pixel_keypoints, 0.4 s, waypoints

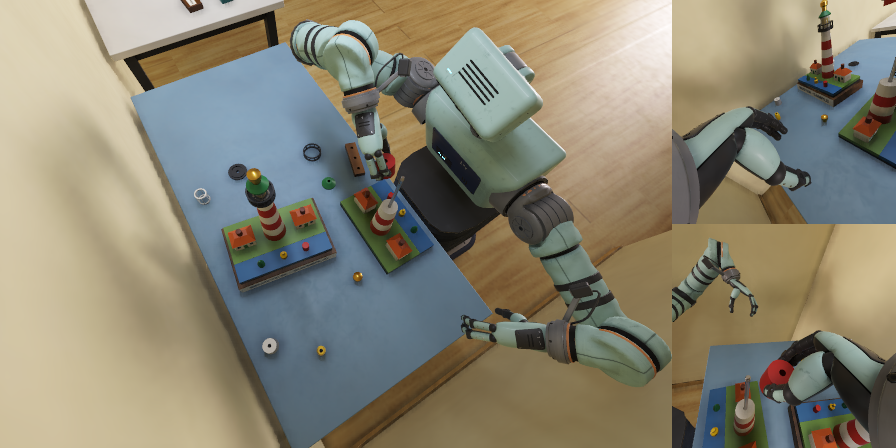R 98 -117 589, 45 42 79, -16 91 -39, 30, tips 13 17 104, 17 58 105, 4 60 105. L 287 181 588, -15 -4 99, 97 -21 14, 60, tips 13 -3 104, 18 -76 105, 3 -75 105. Base. Camera 819, 5 -39 -92

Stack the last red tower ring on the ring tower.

R534355511556405505556427515t501520495i499489497m500492498 L693676500663629500627643500t500501500i500501500m500500500 B500500500
